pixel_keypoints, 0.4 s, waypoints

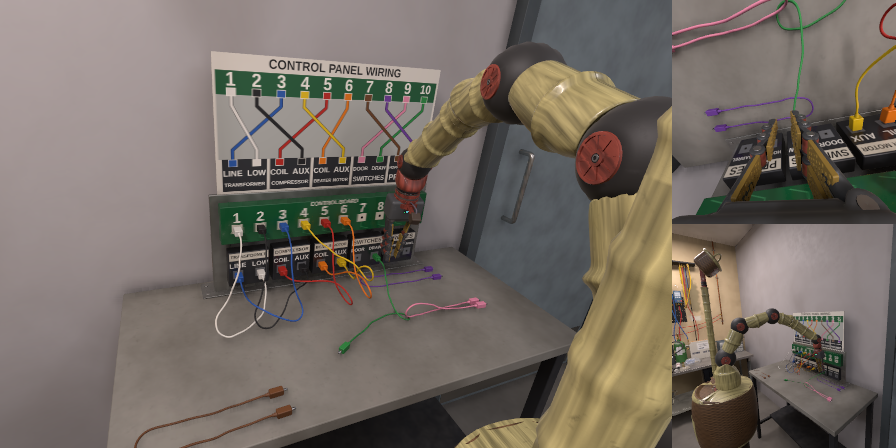R 160 78 1101, -13 82 55, -97 1 -24, 22. Base. Camera 612, 8 -91 -40

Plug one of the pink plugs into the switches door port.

R587496476586551471575547487 B500500500
